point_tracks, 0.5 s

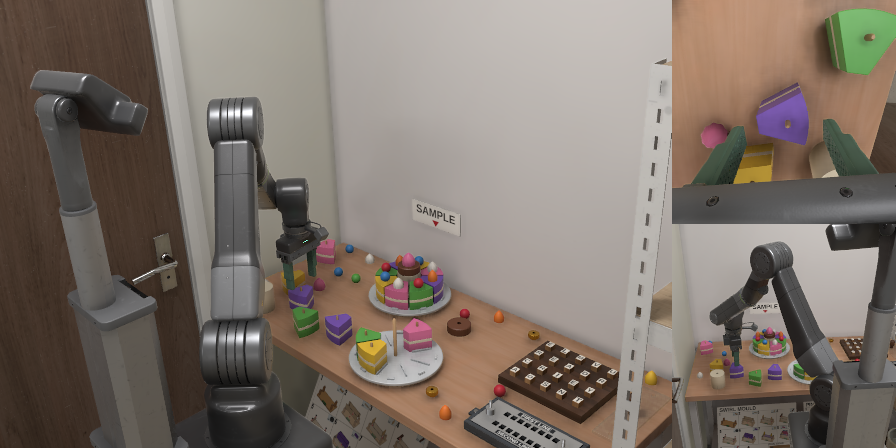R -85 133 1930, 7 91 41, -63 36 -69, 70. Base. Camera 999, -7 -91 -41
0: (296.4, 233.0, 1.881)
1: (312.4, 269.6, 1.961)
2: (288.3, 284.3, 1.899)
base: (0.000, 0.000, 0.000)

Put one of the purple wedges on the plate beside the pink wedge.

0: (297.5, 248.6, 1.899)
1: (313.3, 284.1, 1.980)
2: (289.9, 299.4, 1.917)
